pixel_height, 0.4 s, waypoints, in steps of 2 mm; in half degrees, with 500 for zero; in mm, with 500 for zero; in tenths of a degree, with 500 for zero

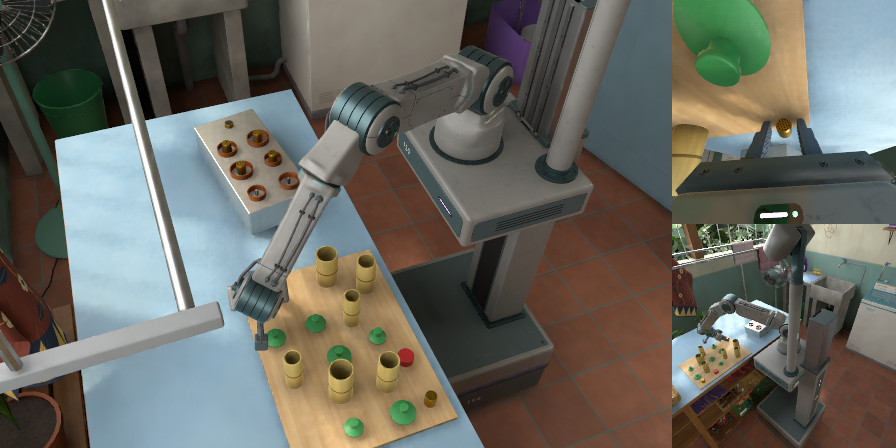R -158 1070 791, -12 77 63, -98 1 -19, 36. Base. Camera 1896, 0 74 67, 100 0 0

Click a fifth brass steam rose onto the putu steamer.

R257290413500500500464
